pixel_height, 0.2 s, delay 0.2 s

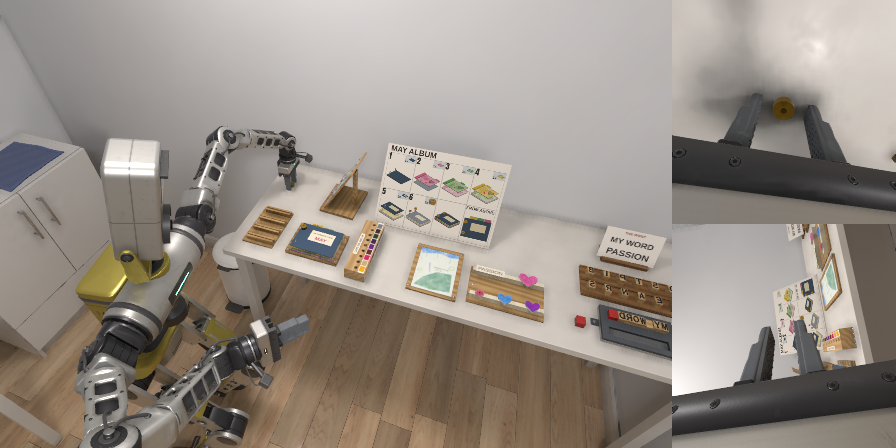R -93 848 515, 86 7 50, 0 99 -14, 23. L -206 1066 1318, 0 100 0, -31 0 -95, 46. Base. Camera 1079, -1 70 71, 100 2 0

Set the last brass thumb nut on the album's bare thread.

R303323231500500500500 L290183013500500500461 B500500500
